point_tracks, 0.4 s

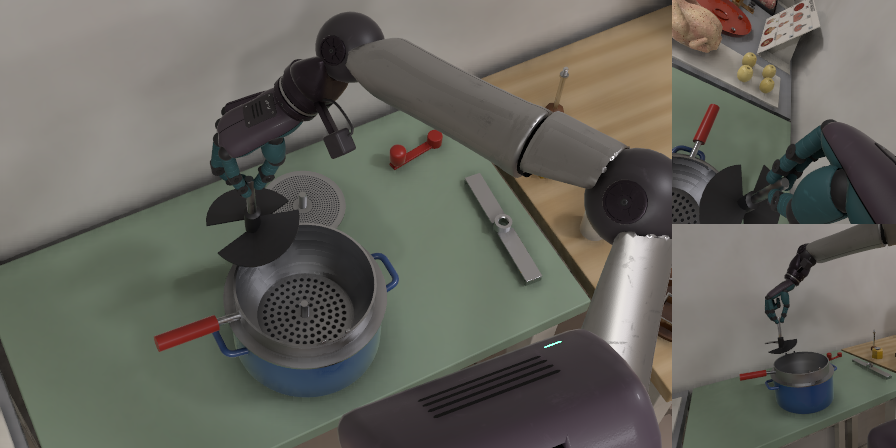R -106 -51 1349, -6 56 83, -98 12 -15, 3, tips 15 35 124, 25 53 126, 6 54 125, -10 42 56, -22 42 51. Camera 1364, 1 -56 -83
0: (248.1, 118.3, 1.250)
1: (257.7, 180.2, 1.351)
2: (238.9, 182.2, 1.347)
3: (0.015, 0.035, 0.124)
4: (0.025, 0.053, 0.126)
5: (0.006, 0.054, 0.125)
6: (-0.010, 0.042, 0.056)
7: (-0.022, 0.042, 0.051)

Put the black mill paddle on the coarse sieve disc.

0: (303.4, 174.1, 1.249)
1: (307.7, 232.4, 1.350)
2: (291.9, 235.6, 1.346)
3: (0.016, 0.043, 0.122)
4: (0.023, 0.047, 0.124)
5: (0.006, 0.051, 0.123)
6: (-0.010, 0.043, 0.056)
7: (-0.022, 0.041, 0.052)
